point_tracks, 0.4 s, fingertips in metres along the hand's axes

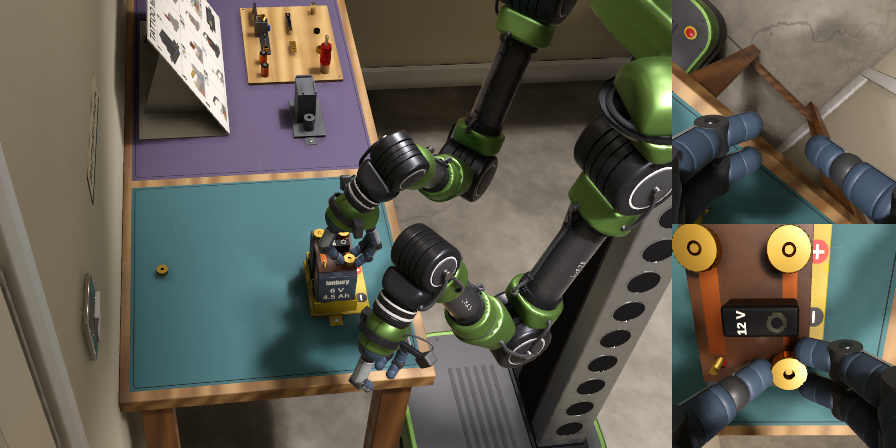R 21 58 1607, -5 66 75, 97 -14 19, 12, tips 0 -14 145, 12 14 146, -12 15 145. L 63 231 1398, -6 66 75, -67 52 -52, 25, tips 0 21 145, 12 -21 147, -12 -20 147. Base. Camera 1365, 6 -66 -75
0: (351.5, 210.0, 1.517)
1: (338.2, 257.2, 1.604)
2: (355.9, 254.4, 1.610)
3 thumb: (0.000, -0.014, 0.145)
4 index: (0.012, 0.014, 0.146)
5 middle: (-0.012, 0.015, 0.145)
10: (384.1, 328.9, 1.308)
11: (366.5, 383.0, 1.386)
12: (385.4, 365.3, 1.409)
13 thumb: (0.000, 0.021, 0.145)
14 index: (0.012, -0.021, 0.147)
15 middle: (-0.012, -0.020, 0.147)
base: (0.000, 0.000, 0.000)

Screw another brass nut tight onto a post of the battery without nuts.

0: (352.5, 209.3, 1.518)
1: (341.9, 253.6, 1.609)
2: (352.8, 256.6, 1.606)
3 thumb: (0.000, -0.007, 0.142)
4 index: (0.012, 0.010, 0.144)
5 middle: (-0.012, 0.007, 0.142)
10: (384.1, 329.0, 1.308)
11: (366.5, 383.1, 1.386)
12: (385.5, 365.4, 1.409)
13 thumb: (0.000, 0.021, 0.146)
14 index: (0.012, -0.020, 0.147)
